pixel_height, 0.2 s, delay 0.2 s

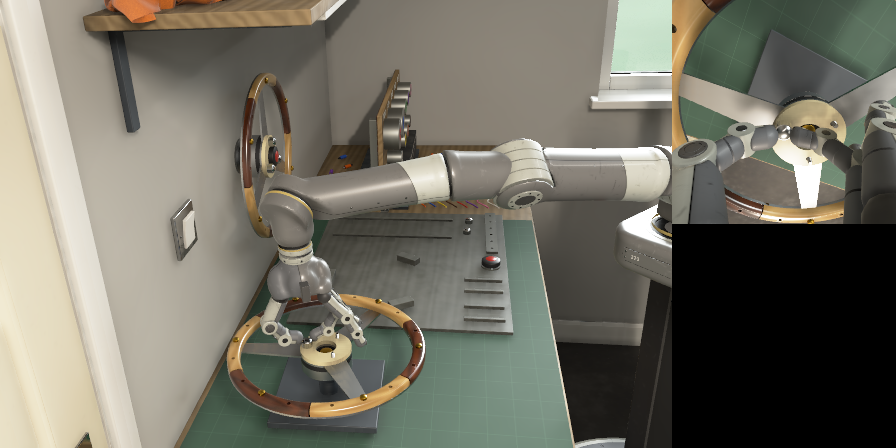R -97 749 1085, 3 100 1, 97 -3 24, 12, tips 0 -18 158, 30 103 174, 0 16 161, -30 95 176. Base. Camera 879, -2 43 90, 100 6 0

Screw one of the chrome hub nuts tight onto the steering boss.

R305339129500551500488t500505497i500505497m500492496r500500500 B500500500
